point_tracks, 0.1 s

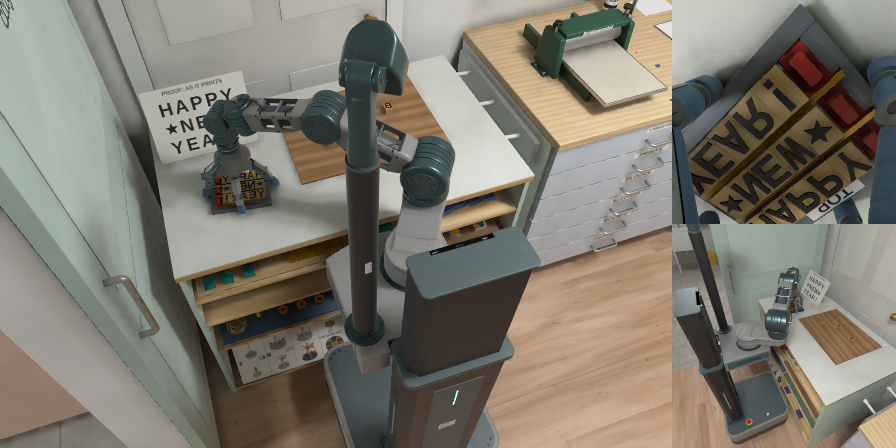R -275 -103 1613, 5 62 79, -17 -77 62, 139, tips 0 -78 157, 97 0 156, 0 80 158, -103 0 154. Base. Camera 1206, -5 -62 -78
0: (230.7, 157.2, 1.519)
1: (240.7, 207.8, 1.564)
2: (237.4, 167.2, 1.662)
3: (0.000, -0.078, 0.157)
4: (0.097, 0.000, 0.156)
5: (0.000, 0.080, 0.158)
6: (-0.103, 0.000, 0.154)
base: (0.000, 0.000, 0.000)

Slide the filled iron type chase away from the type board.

0: (218.0, 159.4, 1.516)
1: (228.2, 208.1, 1.566)
2: (225.6, 171.1, 1.655)
3: (0.000, -0.057, 0.159)
4: (0.098, 0.000, 0.156)
5: (0.000, 0.047, 0.159)
6: (-0.101, 0.000, 0.154)
